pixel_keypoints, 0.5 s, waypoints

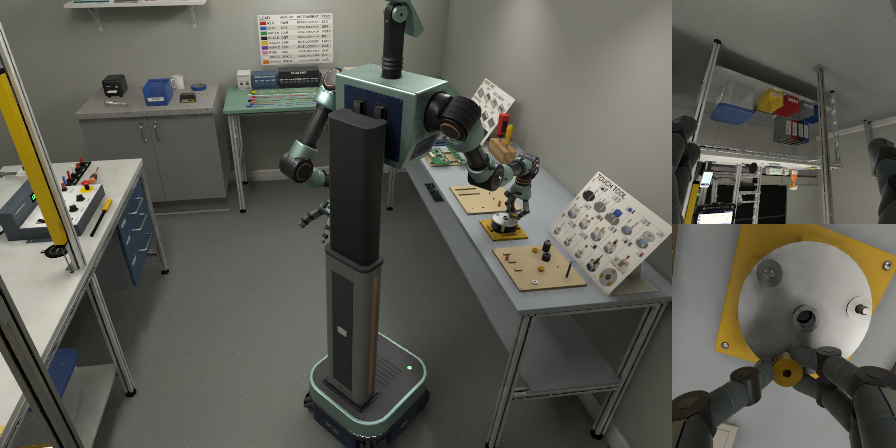R 739 -36 1979, 2 84 53, -48 -46 75, 10, tips 0 -14 144, 12 13 146, -12 13 145. L -95 30 1965, -60 80 -5, 62 42 -67, 126, tips 0 75 145, 12 -74 147, -12 -74 147. Base. Camera 1964, -1 -84 -54

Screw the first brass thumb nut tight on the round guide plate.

R683447500676486503678484498t500529483i500476488m500477489 L493474500 B500500500
